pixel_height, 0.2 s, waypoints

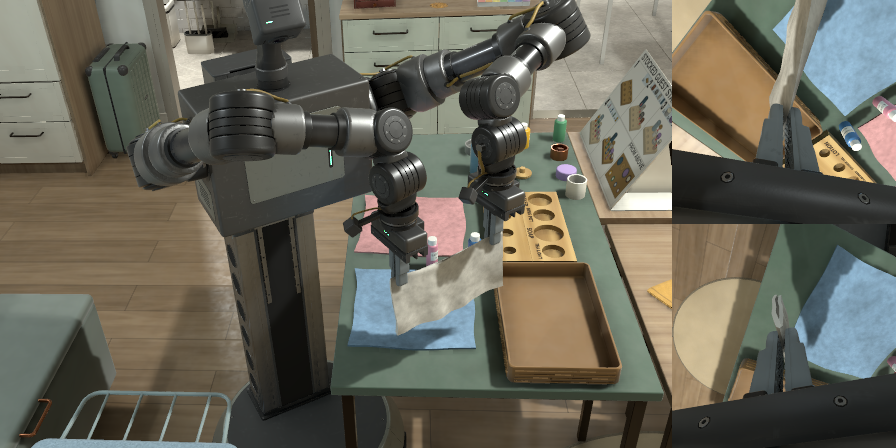R 63 843 1063, 0 100 0, -50 0 86, 4. L 251 842 1173, 0 100 0, -51 0 86, 5. Base. Camera 1081, -3 56 83, 100 6 0

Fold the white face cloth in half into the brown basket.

R399275239500500500498 L492235239500500501495 B500500552
